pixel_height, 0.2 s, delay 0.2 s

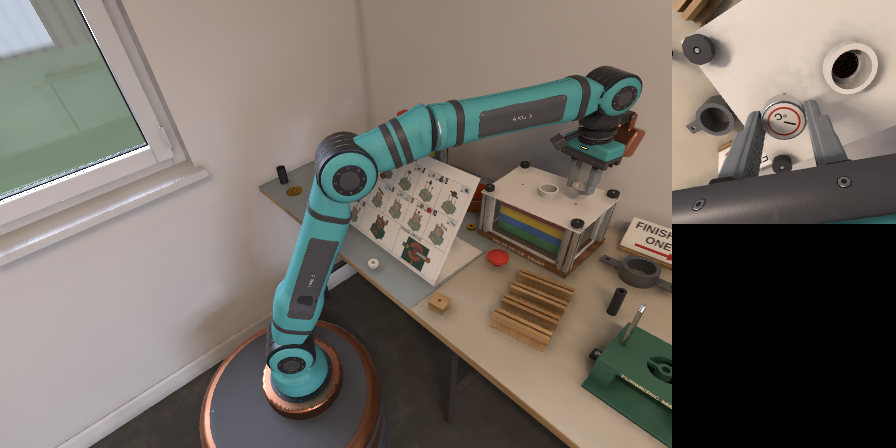R 505 544 749, 0 100 0, -36 0 93, 36. Base. Camera 754, -9 60 79, 99 15 0

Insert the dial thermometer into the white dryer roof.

R578190193500500500494 B500500500
